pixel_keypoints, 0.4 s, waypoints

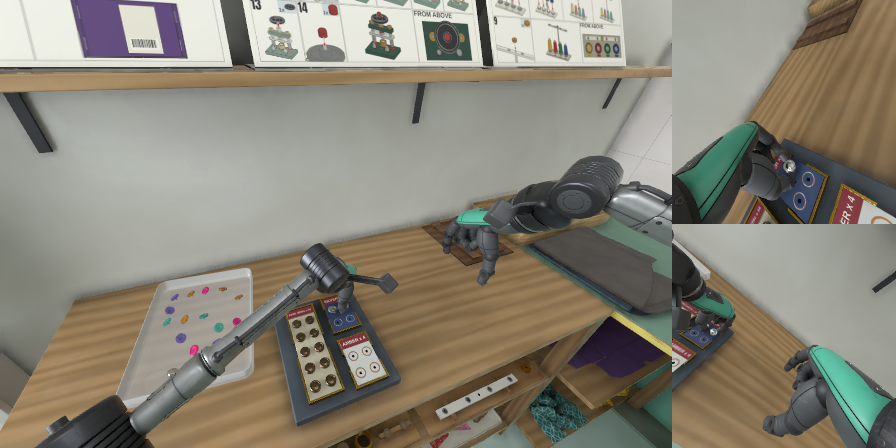R 237 70 489, 0 84 54, -36 -51 78, 49, tips 15 3 125, 15 91 125, 6 43 74, -10 40 66, -22 39 60. L 20 180 605, -1 84 54, -25 52 -81, 8, tips 15 -30 125, 15 -62 125, 7 -44 72, -10 -40 64, -21 -39 58. Base. Head -6 26. Camera 522, 1 -84 -54

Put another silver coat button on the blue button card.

R646470501641575496612538505t500500500i500500500m500500499r500500499l500500500 L509557502506625497509608506t500501500i500499500m500500500r500500501l501500501 B500500500
